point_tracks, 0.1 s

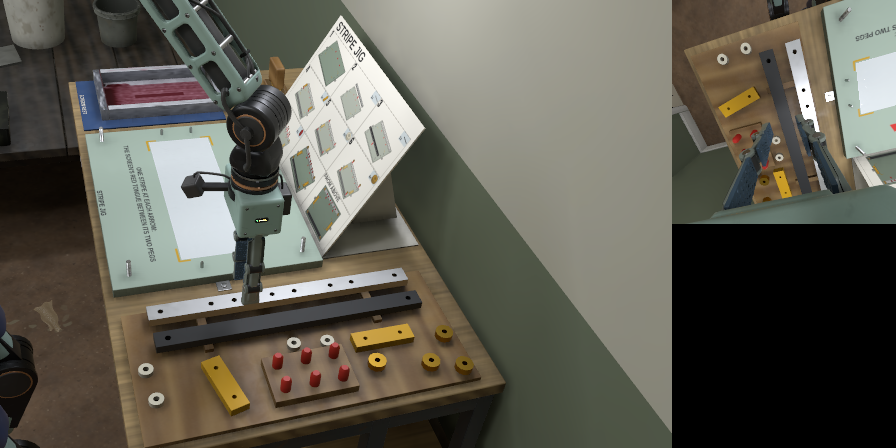R -133 82 1168, -13 77 62, -32 -63 71, 42. Base. Camera 943, 12 -77 -63
0: (250.6, 215.6, 1.093)
1: (250.5, 292.8, 1.146)
2: (240.7, 264.3, 1.190)
base: (0.000, 0.000, 0.000)

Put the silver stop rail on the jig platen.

0: (274.8, 209.1, 1.141)
1: (274.5, 283.7, 1.193)
2: (263.9, 256.9, 1.238)
